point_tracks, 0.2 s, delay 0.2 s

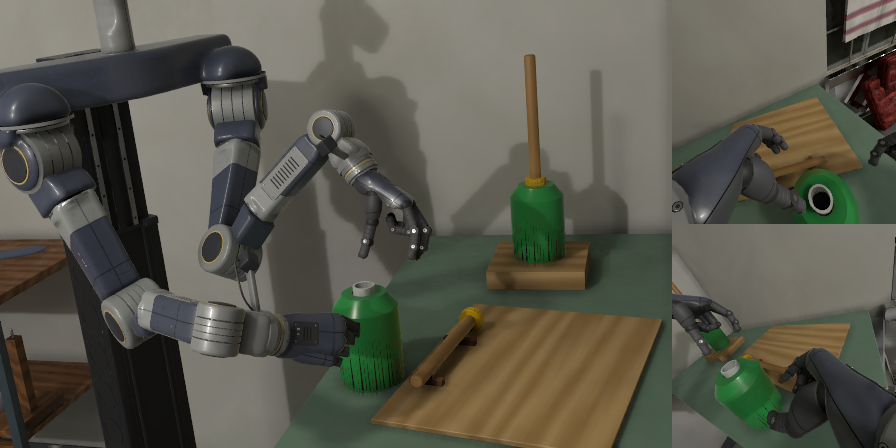R -5 171 1381, 21 24 95, 98 -5 -21, 30, tips 15 16 125, 15 78 125, 6 44 74, -10 40 66, -21 39 60. L 89 45 1486, -2 100 0, -94 -2 33, 72, tips 15 -2 126, 24 -87 125, 6 -91 125, -10 -40 67, -21 -39 60. Base. Camera 1491, -11 -95 -28
0: (313.6, 323.2, 1.267)
1: (316.3, 333.8, 1.386)
2: (347.7, 332.9, 1.376)
3: (0.015, 0.016, 0.125)
4: (0.015, 0.078, 0.125)
5: (0.006, 0.044, 0.074)
6: (-0.010, 0.040, 0.066)
7: (-0.021, 0.039, 0.060)
10: (390.3, 178.1, 1.486)
11: (362.4, 249.1, 1.501)
12: (415.3, 250.9, 1.471)
13: (0.015, -0.002, 0.126)
14: (0.024, -0.087, 0.125)
15: (0.006, -0.091, 0.125)
16: (-0.010, -0.040, 0.067)
17: (-0.021, -0.039, 0.060)
base: (0.000, 0.000, 0.000)

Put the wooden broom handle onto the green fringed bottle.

0: (314.4, 323.2, 1.268)
1: (317.0, 333.8, 1.386)
2: (348.3, 332.9, 1.376)
5: (0.006, 0.043, 0.074)
6: (-0.010, 0.039, 0.066)
10: (440.7, 200.2, 1.489)
11: (416.5, 264.9, 1.537)
12: (457.4, 271.8, 1.506)
13: (0.015, -0.014, 0.124)
14: (0.024, -0.081, 0.125)
15: (0.006, -0.081, 0.125)
16: (-0.010, -0.040, 0.066)
